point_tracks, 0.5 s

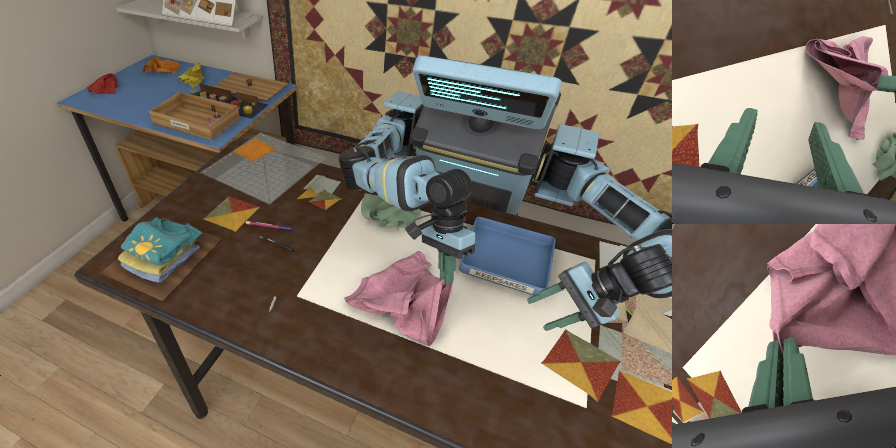R 248 118 981, 8 92 39, -56 -29 78, 3. L 422 180 895, -62 48 62, -44 -87 23, 49. Base. Camera 900, -1 -74 -68
0: (446.8, 226.6, 0.934)
1: (449.5, 277.5, 0.972)
2: (441.9, 273.6, 0.990)
10: (599.7, 288.2, 0.821)
11: (532.2, 296.0, 0.903)
12: (550.9, 326.7, 0.887)
base: (0.000, 0.000, 0.000)

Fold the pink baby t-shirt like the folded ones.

0: (435.8, 199.8, 0.918)
1: (441.4, 254.7, 0.943)
2: (430.9, 252.5, 0.960)
10: (599.6, 288.1, 0.821)
11: (532.1, 295.9, 0.903)
12: (550.8, 326.7, 0.887)
